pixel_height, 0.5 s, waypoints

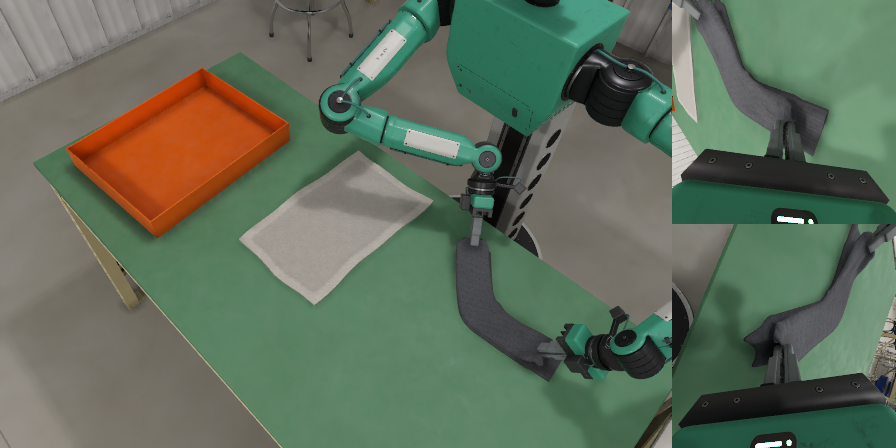R 346 1105 794, -6 79 -61, -8 -61 -79, 3. L 457 1105 500, -47 79 39, 61 61 -50, 5. Base. Camera 1145, 0 79 61, 100 0 0

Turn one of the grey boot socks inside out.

R473239040500500500497 L545348041500500500502
